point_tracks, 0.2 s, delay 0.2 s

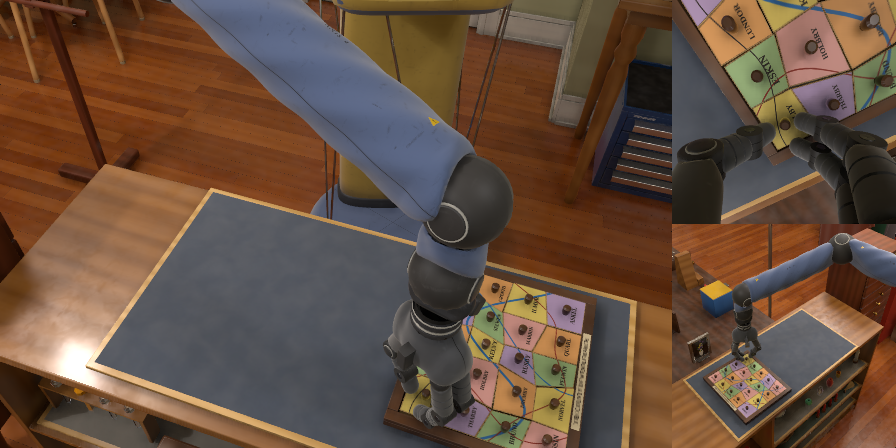R 115 229 869, 0 67 74, 59 59 -54, 17, tips 0 -21 177, 15 20 179, -15 18 178. Base. Camera 1646, 0 -68 -74
0: (429.5, 344.9, 0.780)
1: (411.0, 382.2, 0.879)
2: (429.3, 402.4, 0.859)
3: (0.000, -0.021, 0.177)
4: (0.015, 0.020, 0.179)
5: (-0.015, 0.018, 0.178)
base: (0.000, 0.000, 0.000)

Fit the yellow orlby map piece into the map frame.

0: (431.0, 335.9, 0.764)
1: (411.7, 374.6, 0.863)
2: (430.7, 395.4, 0.843)
4: (0.015, 0.021, 0.179)
